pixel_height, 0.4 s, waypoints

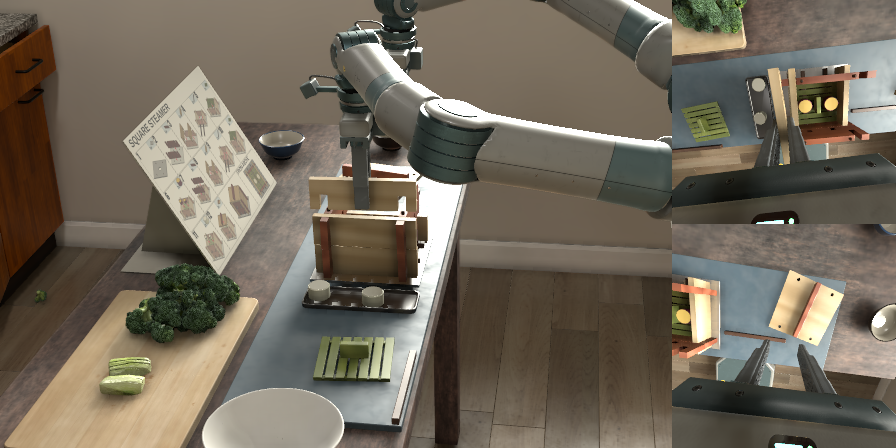R 90 812 2106, 0 100 0, 20 0 98, 50. L 6 801 1738, 0 100 0, 16 0 99, 13. Base. Camera 976, -2 44 90, 100 5 0

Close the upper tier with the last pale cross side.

R400124164 L374157196501504500487 B500500500
